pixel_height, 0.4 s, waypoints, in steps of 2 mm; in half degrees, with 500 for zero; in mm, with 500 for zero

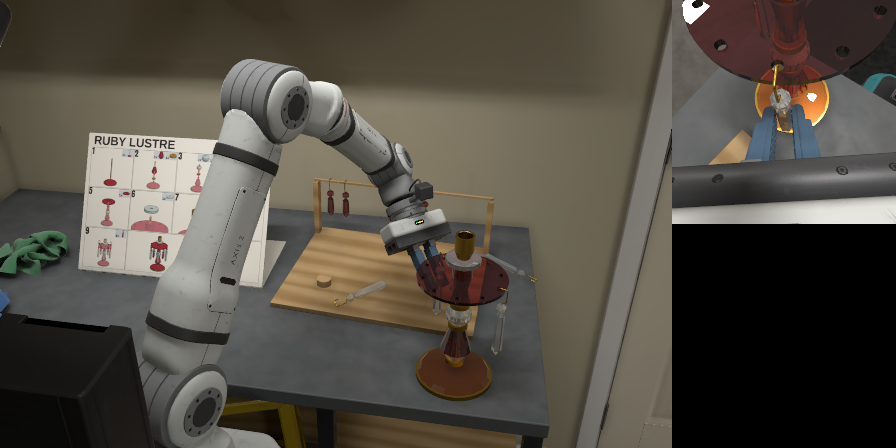R 160 647 945, 33 72 -61, -87 -1 -49, 14. Camera 1607, -1 49 87, 100 2 0

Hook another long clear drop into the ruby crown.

R435283480500500500515
